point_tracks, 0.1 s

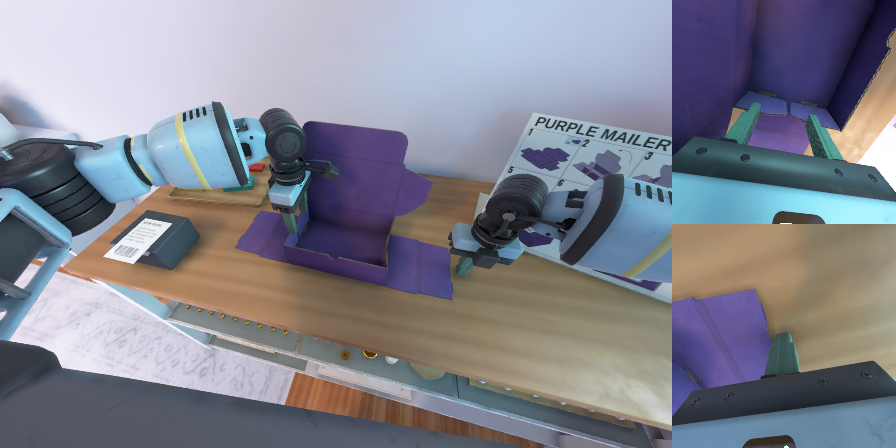R 289 103 514, 0 67 74, 97 19 -16, 0. L -93 -17 544, 0 65 76, -25 73 -63, 64. Base. Head 8 48. Camera 472, 0 -67 -74
0: (487.4, 235.2, 0.425)
1: (456.3, 267.1, 0.516)
2: (465.5, 269.0, 0.513)
10: (289.0, 175.9, 0.454)
11: (290.3, 229.1, 0.518)
12: (302.7, 204.3, 0.571)
base: (0.000, 0.000, 0.000)
head: (0.132, 0.839)

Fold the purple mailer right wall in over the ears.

0: (479.5, 238.0, 0.435)
1: (450.3, 268.7, 0.526)
2: (459.3, 270.7, 0.522)
10: (289.9, 182.4, 0.464)
11: (290.5, 234.6, 0.525)
12: (302.9, 210.0, 0.580)
